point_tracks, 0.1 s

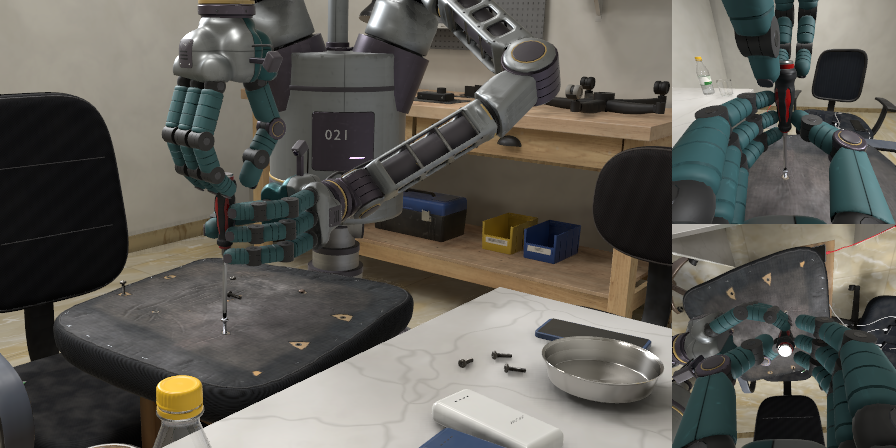R -161 -77 1241, -1 97 25, -75 16 -64, 36, tips 0 -33 232, 37 31 235, 0 31 235, -37 31 235. L -167 10 1279, -60 20 -77, -80 -16 58, 18, tips 0 26 232, 37 -26 234, 0 -21 235, -37 -15 235. Camera 461, 1 -97 -25
0: (227.9, 93.6, 1.212)
1: (245.0, 170.4, 1.259)
2: (214.6, 174.7, 1.223)
3: (0.000, -0.033, 0.232)
4: (0.037, 0.031, 0.235)
5: (0.000, 0.031, 0.235)
6: (-0.037, 0.031, 0.235)
10: (279.2, 215.3, 1.372)
11: (220.6, 227.6, 1.291)
12: (238.0, 231.6, 1.268)
13: (0.000, 0.026, 0.232)
14: (0.037, -0.026, 0.234)
15: (0.000, -0.021, 0.235)
16: (-0.037, -0.015, 0.235)

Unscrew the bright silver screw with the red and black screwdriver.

0: (224.6, 93.7, 1.209)
1: (244.5, 172.1, 1.245)
2: (208.0, 173.5, 1.231)
3: (0.000, -0.034, 0.232)
4: (0.037, 0.031, 0.234)
10: (279.2, 215.3, 1.372)
11: (223.9, 228.4, 1.286)
12: (234.7, 230.8, 1.273)
13: (0.000, 0.021, 0.230)
14: (0.037, -0.023, 0.234)
15: (0.000, -0.019, 0.234)
16: (-0.037, -0.011, 0.234)
